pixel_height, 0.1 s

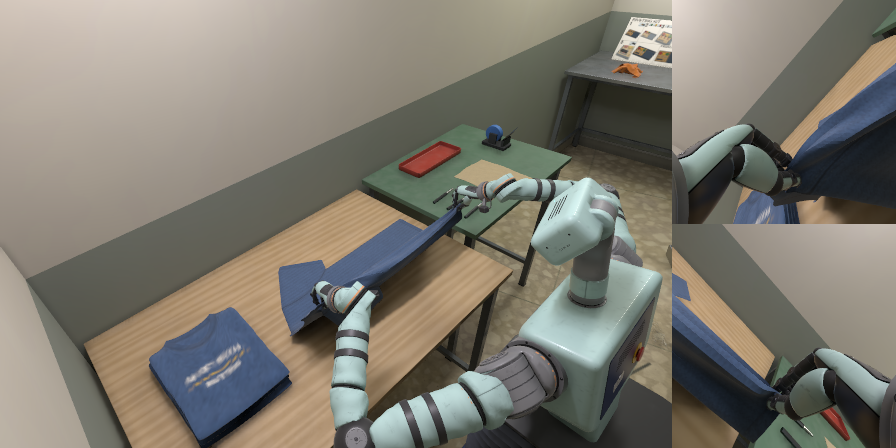R 361 827 1149, -23 94 26, -63 -34 70, 2, tips 14 29 105, 18 42 105, 3 44 106. L -94 830 741, -23 94 25, 62 34 -70, 1, tips 13 -29 105, 18 -43 106, 1 -42 105. Base. Camera 1027, -4 61 79, 100 7 0

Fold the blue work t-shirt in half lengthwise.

R455205200500500500498t504535481i497477487m501488493 L321302197501500500499t504464481i496525486m503510494 B500500500
